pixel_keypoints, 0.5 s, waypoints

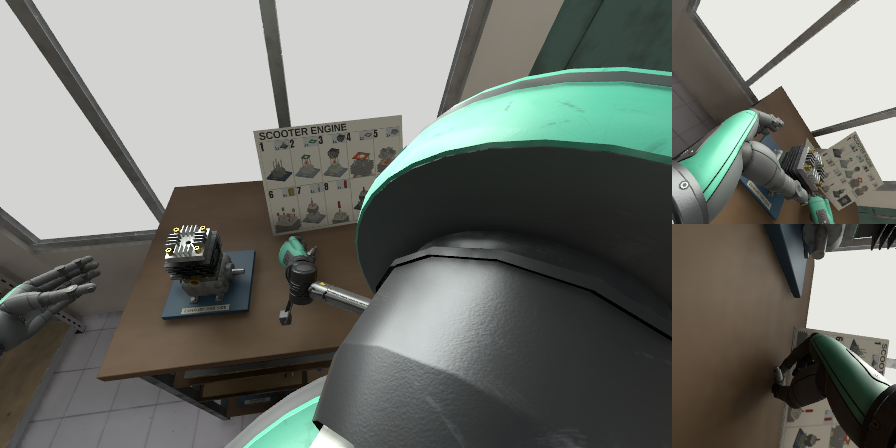R -81 89 773, 40 -1 92, -84 -41 36, 7, tips 15 29 125, 16 61 126, 6 43 74, -10 40 66, -22 39 59. L -445 91 496, 75 -40 53, 65 26 -72, 96, tips 15 12 123, 21 -106 124, 4 -106 125, -13 -107 122, -28 -104 102. Base. Head -54 48. Camera 643, 0 -67 -74

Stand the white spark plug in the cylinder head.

R445555501473548503467544499t502525491i504476489m500500494r500500495l501501495 L159632501 B500500500
